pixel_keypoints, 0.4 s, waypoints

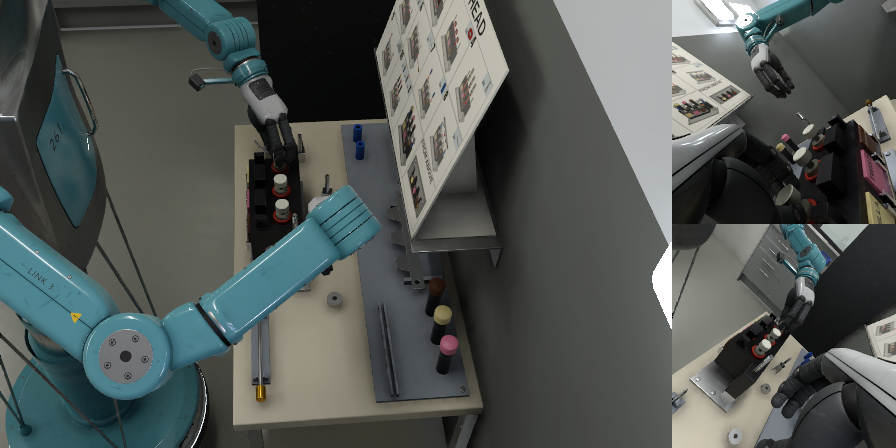R -17 44 1076, -1 64 77, -8 -77 64, 32, tips 15 23 124, 24 70 125, 7 71 125. L -102 -120 1301, 20 85 49, -54 -32 78, 13, tips 15 -33 124, 23 -61 125, 6 -62 125. Base. Camera 1075, 2 -64 -77

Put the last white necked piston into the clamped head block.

R487462500489567499486521501t500500500i500500500m500500499 L425303500436393502447402498t500504500i500496500m500496500 B500500500
